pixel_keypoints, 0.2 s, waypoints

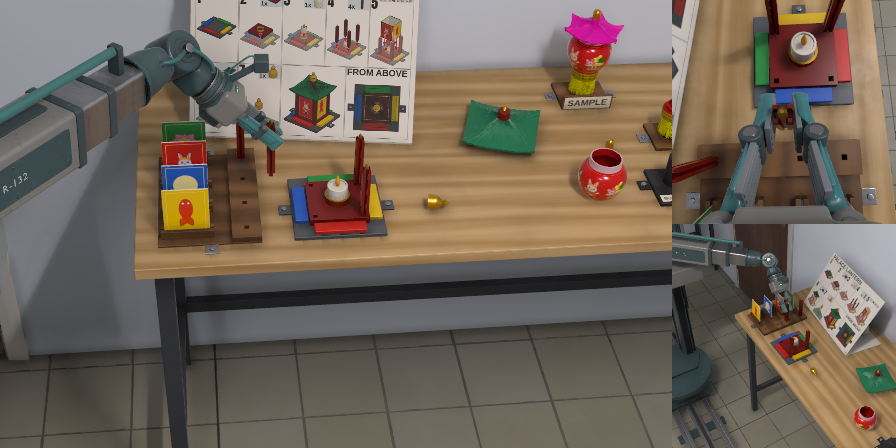R -108 -148 1887, 66 51 55, 11 66 -74, 13. Base. Camera 1284, 3 -75 -66

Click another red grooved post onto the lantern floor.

R414333486464388484465399489 B500500500
